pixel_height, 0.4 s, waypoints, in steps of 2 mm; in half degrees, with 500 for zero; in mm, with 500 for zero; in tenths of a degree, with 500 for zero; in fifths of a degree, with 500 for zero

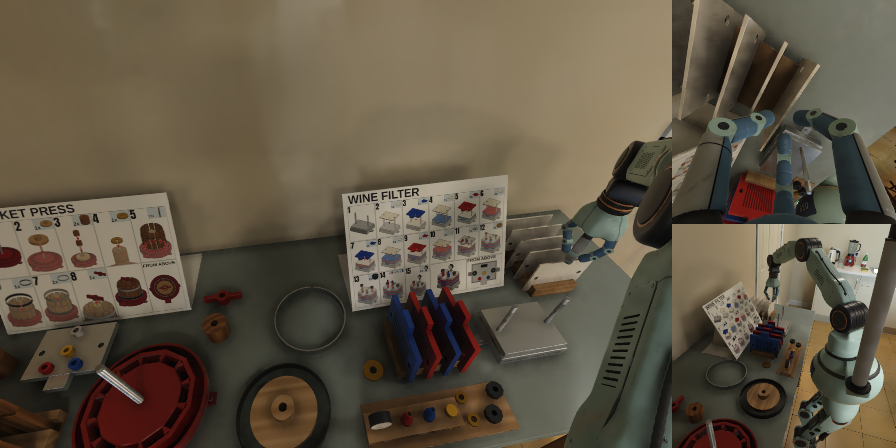R 570 570 491, -1 100 0, 16 0 -99, 26, tips 0 -21 147, 18 10 147, -18 10 147. Base. Head -9 44. Camera 1561, 0 69 72, 100 0 0

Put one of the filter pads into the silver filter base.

R567262481500500500501t500500500i500500501m500500500
